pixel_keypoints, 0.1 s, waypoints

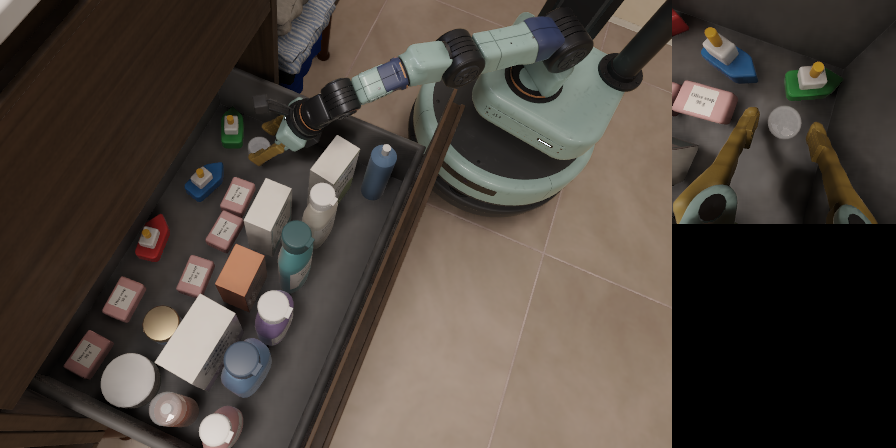R -136 -156 987, -64 20 74, 27 -85 46, 60. Camera 915, 9 -37 -93

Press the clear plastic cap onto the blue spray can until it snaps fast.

R462351507419405506432357505
